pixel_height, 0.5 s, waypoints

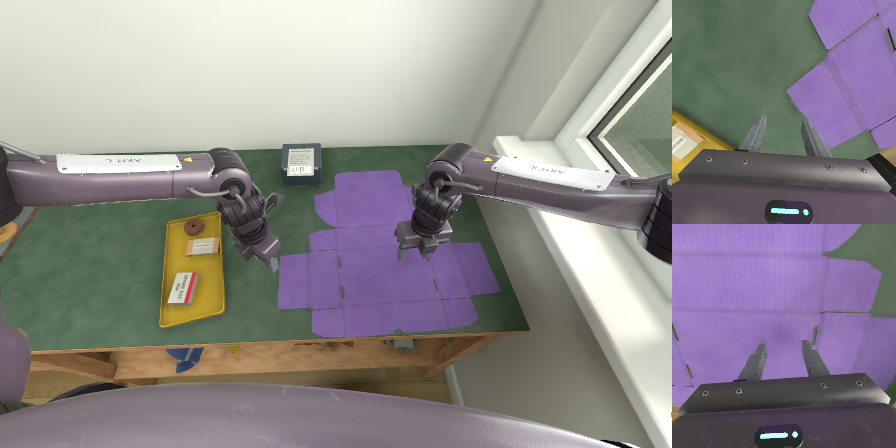R 190 634 358, -2 100 -1, 98 3 19, 50. L -172 629 338, 2 100 0, 80 -2 -61, 50. Base. Head 6 54. Camera 672, 0 82 58, 100 0 0

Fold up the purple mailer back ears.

R440258036500505502500 L285266039499459498500 B500500500
